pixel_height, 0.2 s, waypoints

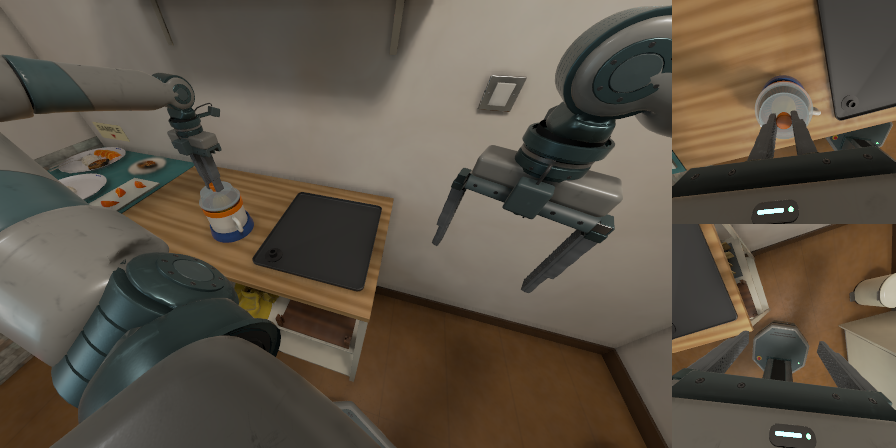R 235 292 226, 0 100 0, 75 0 -66, 128. L -380 398 588, 0 100 0, 91 0 -41, 26. Base. Camera 583, 0 69 72, 100 0 0

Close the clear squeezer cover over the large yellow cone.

R480257291 L214187178500500500474 B500500500
